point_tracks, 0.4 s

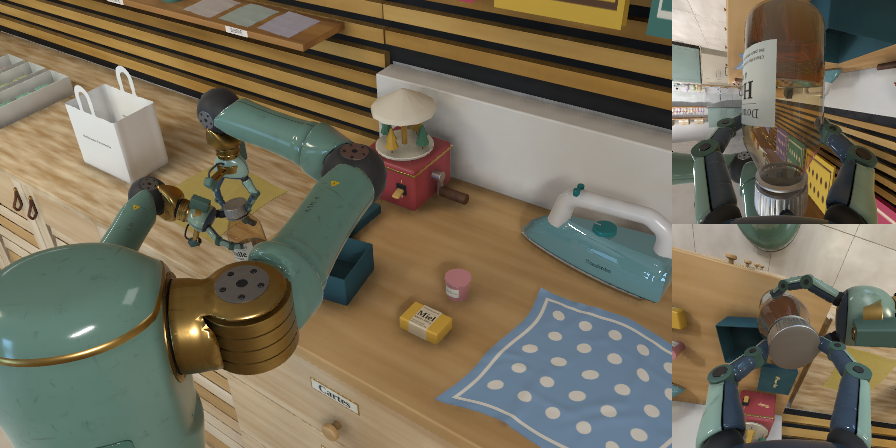R -156 -29 1178, 9 80 59, -92 -15 35, 32, tips 0 -15 95, 0 29 97. L -151 15 1211, 94 35 -3, 25 -60 76, 51, tips 0 30 96, 0 -32 96. Camera 877, -8 -80 -59
0: (225.1, 140.6, 1.107)
1: (252.8, 207.5, 1.169)
2: (224.3, 202.9, 1.187)
3: (0.000, -0.015, 0.095)
4: (0.000, 0.029, 0.097)
10: (176.9, 206.8, 1.214)
11: (251.2, 219.4, 1.238)
12: (236.5, 245.5, 1.184)
13: (0.000, 0.030, 0.096)
14: (0.000, -0.032, 0.096)

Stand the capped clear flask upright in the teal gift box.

0: (225.4, 140.2, 1.107)
1: (249.8, 205.1, 1.174)
2: (228.1, 203.9, 1.183)
3: (0.000, 0.013, 0.077)
4: (0.000, -0.017, 0.071)
10: (176.9, 207.0, 1.214)
11: (249.9, 221.7, 1.233)
12: (238.6, 242.3, 1.190)
13: (0.000, 0.001, 0.087)
14: (0.000, 0.011, 0.076)
